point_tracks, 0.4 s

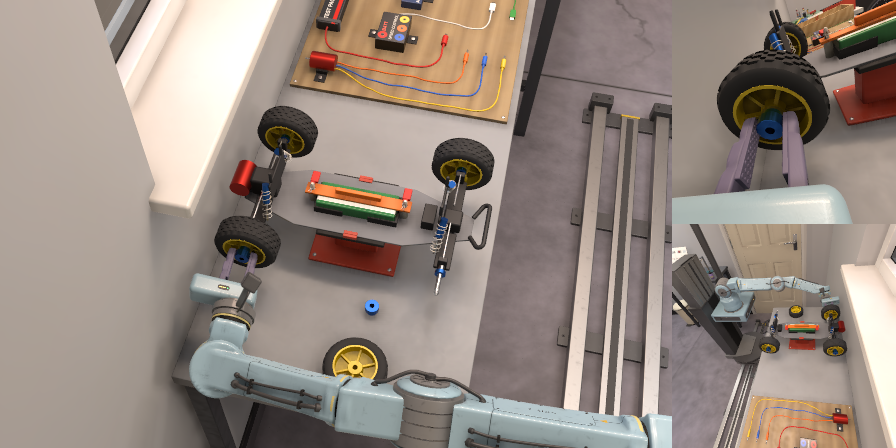R -144 61 1374, 18 -82 54, 97 23 2, 24. Base. Camera 1301, -2 -55 -83
0: (229.6, 324.0, 1.310)
1: (234.9, 256.5, 1.374)
2: (260.7, 262.6, 1.375)
base: (0.000, 0.000, 0.000)

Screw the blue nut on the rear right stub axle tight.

0: (229.5, 325.9, 1.316)
1: (238.4, 256.4, 1.371)
2: (252.0, 266.6, 1.393)
